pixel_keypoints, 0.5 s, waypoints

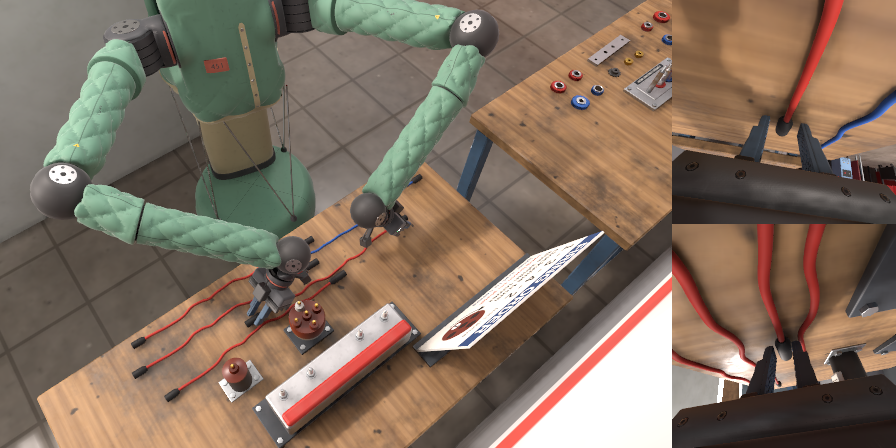R -201 230 1291, -48 76 44, 65 64 -40, 22. L 183 -14 1443, 50 9 86, -60 -69 41, 37. Base. Camera 1242, 0 -52 -85

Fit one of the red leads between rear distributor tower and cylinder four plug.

R440587502418632499422640506 L546484500561488495566494506
